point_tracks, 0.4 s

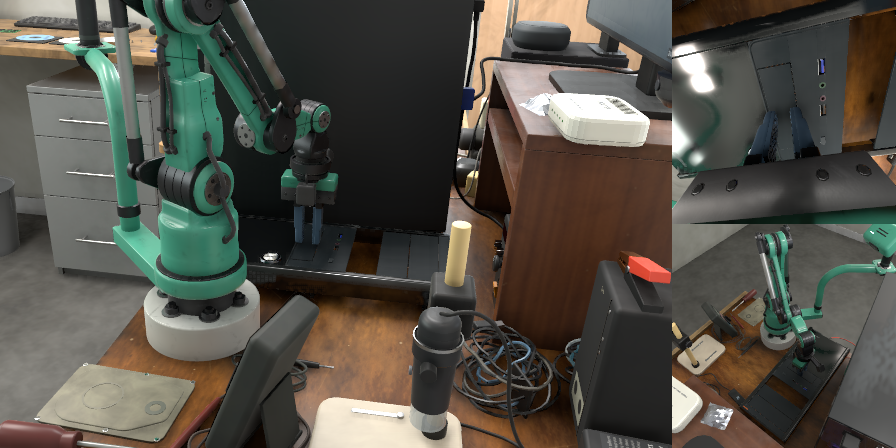R -42 15 967, -5 91 41, 99 10 -11, 14. Camera 481, 4 -91 -42
0: (309.6, 156.3, 0.917)
1: (295.8, 231.8, 0.969)
2: (318.5, 234.2, 0.965)

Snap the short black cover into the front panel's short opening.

0: (317.0, 157.8, 0.916)
1: (303.4, 233.4, 0.967)
2: (325.0, 235.6, 0.964)
